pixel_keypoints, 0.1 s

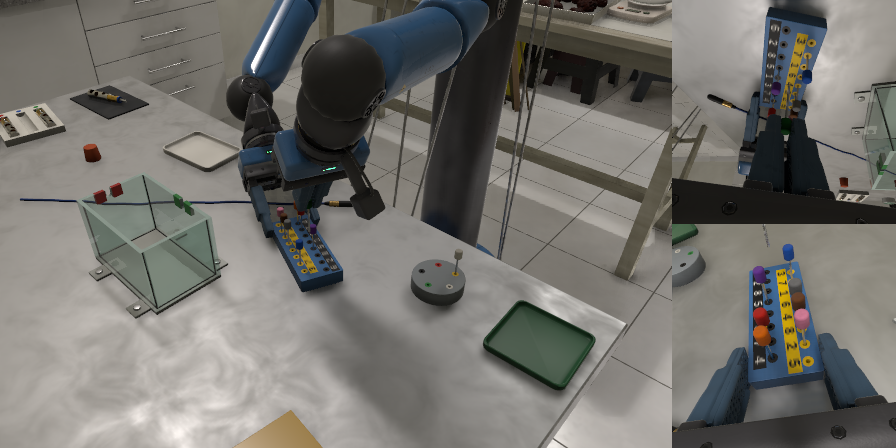R -67 -3 816, 32 89 -32, -92 22 -31, 60. L -36 -35 691, -19 43 88, -92 23 -31, 9. Camera 1321, 0 -81 -59

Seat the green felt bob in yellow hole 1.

R432393500476487498432502502 L478390537456467533471463529
